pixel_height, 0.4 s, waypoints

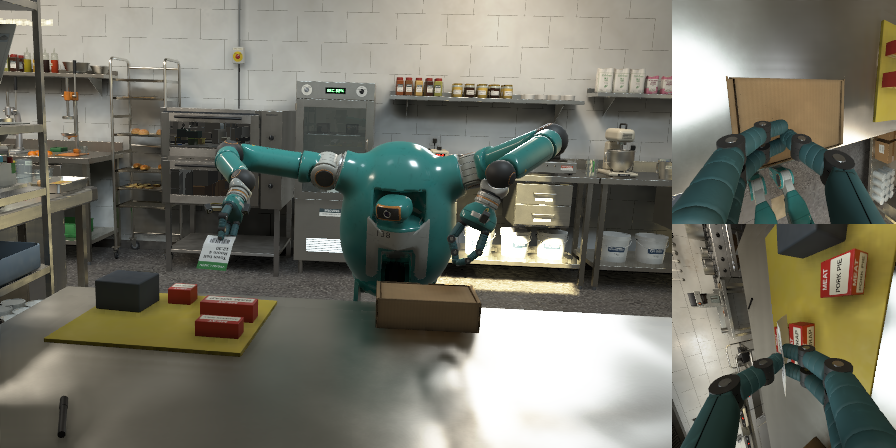R -287 352 1669, -12 54 -83, 8 84 53, 0, tips 0 -8 145, 12 5 146, -12 6 145. L 315 367 1573, -42 90 -14, -91 -39 16, 0, tips 0 4 145, 12 -4 146, -12 -5 146. Base. Camera 530, 1 18 98, 100 -3 0

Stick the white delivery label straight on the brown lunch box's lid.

R281238183500495500500t500509496i500494497m500495499 L457258162500500500501t500498499i500502499m500502500 B500500500
